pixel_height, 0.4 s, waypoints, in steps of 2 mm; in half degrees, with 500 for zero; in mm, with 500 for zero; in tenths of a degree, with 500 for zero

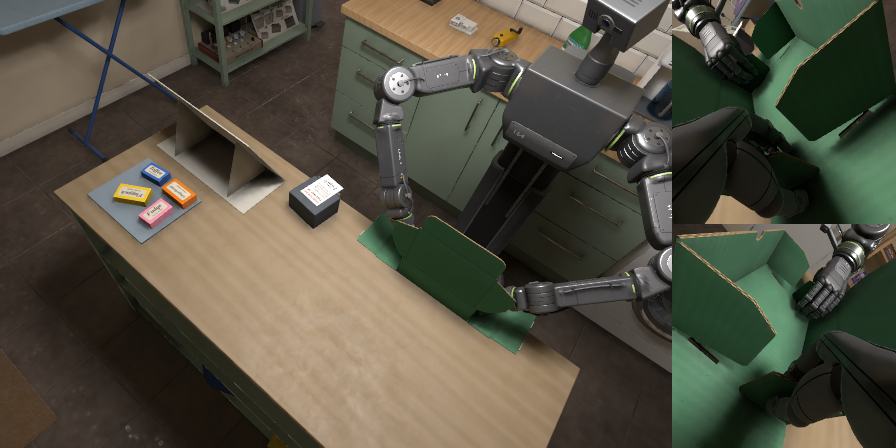R 339 1046 658, -7 98 -17, 74 -6 -67, 0, tips 12 29 104, 17 39 104, 3 42 105, -10 43 103, -22 44 92. L 523 1062 514, -13 99 -9, 81 6 -58, 40, tips 11 -13 104, 18 -65 105, 4 -66 105, -11 -65 102, -23 -67 92. Base. Camera 1918, 9 81 58, 99 -12 0

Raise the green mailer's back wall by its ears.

R404258426520493485500t504513496i500497498m500499500r500499500l498498500 L472306425501500501503t503503501i500500500m500500500r500500500l500500500 B500500500
